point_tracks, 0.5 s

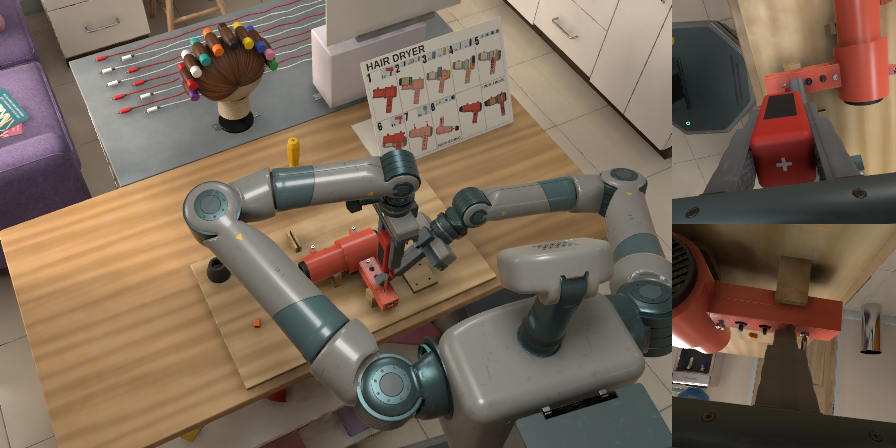R 106 126 1657, -74 63 25, 44 73 -53, 0. L 112 62 1537, -1 59 80, -38 -75 55, 42. Base. Camera 1502, 0 -59 -80
0: (422.3, 245.8, 1.627)
1: (379.6, 275.2, 1.662)
2: (383.7, 282.0, 1.651)
10: (392.3, 218.5, 1.440)
11: (382.1, 241.5, 1.554)
12: (394.4, 264.2, 1.520)
base: (0.000, 0.000, 0.000)

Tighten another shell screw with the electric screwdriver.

0: (422.1, 246.5, 1.629)
1: (379.7, 276.1, 1.665)
2: (383.8, 282.9, 1.654)
10: (386.0, 197.8, 1.430)
11: (377.8, 224.6, 1.540)
12: (388.0, 243.3, 1.511)
